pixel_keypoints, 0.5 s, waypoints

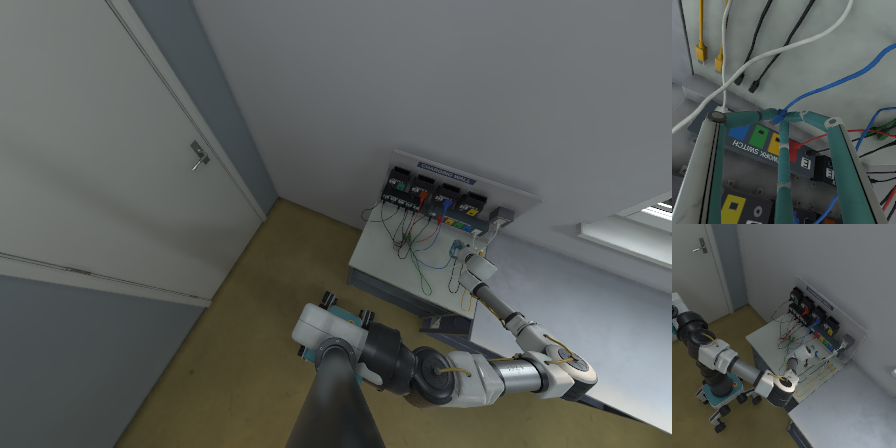R 613 114 1158, 15 -20 97, -95 -31 8, 4, tips 0 -17 198, 3 3 199, -4 2 200. Base. Camera 1943, -1 -42 -91

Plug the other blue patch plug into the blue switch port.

R635533524632526520617519524t500532486i458475471m543475471 B500500500
